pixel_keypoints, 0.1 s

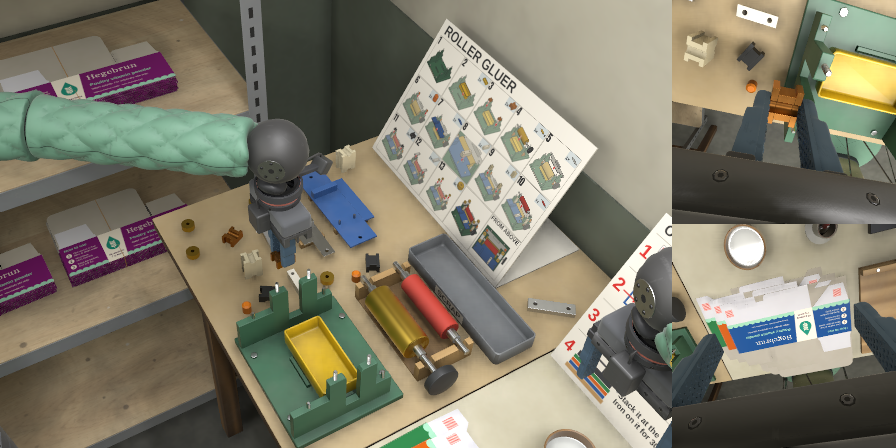R 325 207 911, -1 69 72, 49 63 -60, 110. L -83 43 1256, -1 69 73, 51 63 -59, 24. Base. Camera 1103, 1 -69 -73

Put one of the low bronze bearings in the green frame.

R817681500 L454485490460572496453559486 B500500500
